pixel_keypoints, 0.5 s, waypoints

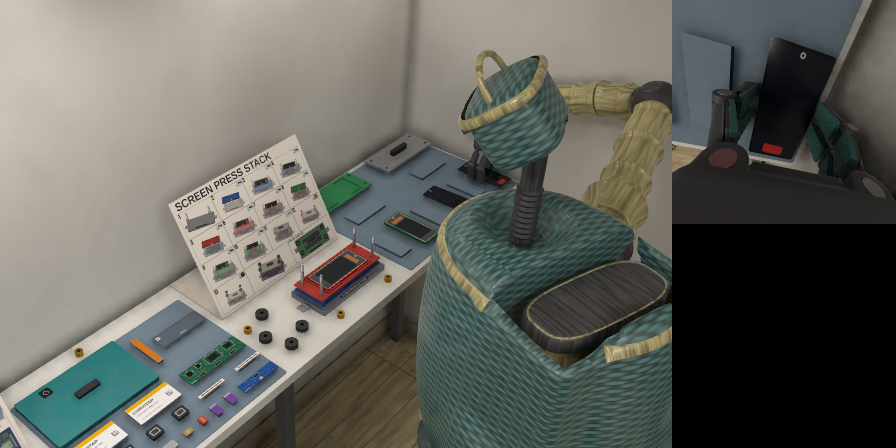R 440 -157 2388, -1 80 59, 67 -43 60, 76. Base. Camera 1306, 1 -81 -59

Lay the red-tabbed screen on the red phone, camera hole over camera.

R651366499639425502653411496 B500500500
